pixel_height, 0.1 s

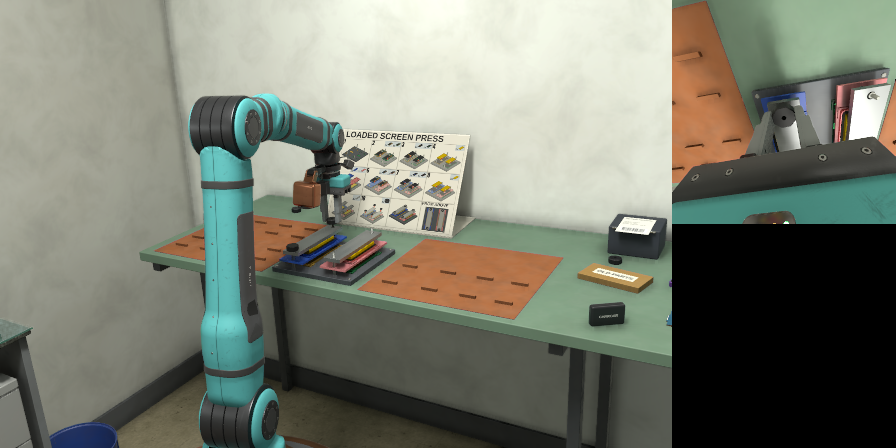R -53 596 1837, 0 100 -1, 88 0 -48, 30. Base. Camera 683, -2 32 95, 100 7 0

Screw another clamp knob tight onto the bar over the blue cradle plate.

R331219080500500500495 B500500500
